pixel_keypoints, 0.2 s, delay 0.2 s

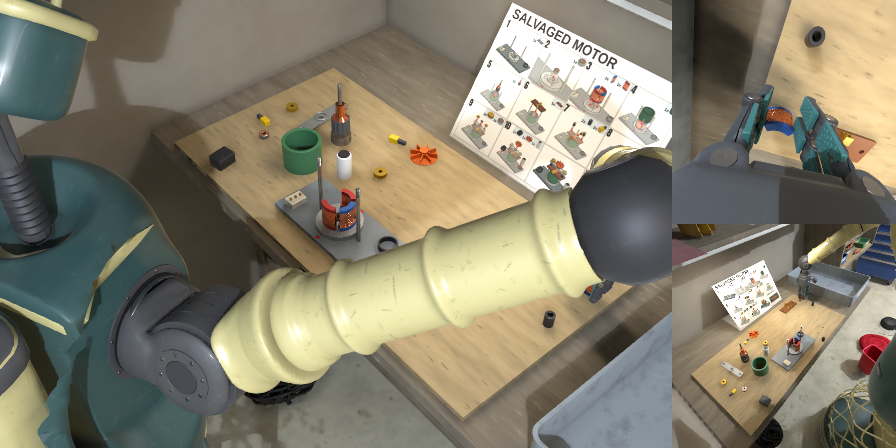R 424 93 1321, 3 72 70, -68 -49 54, 38. Base. Camera 1068, -3 -71 -70

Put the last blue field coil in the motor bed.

R722459500714544507706532493 B500500500
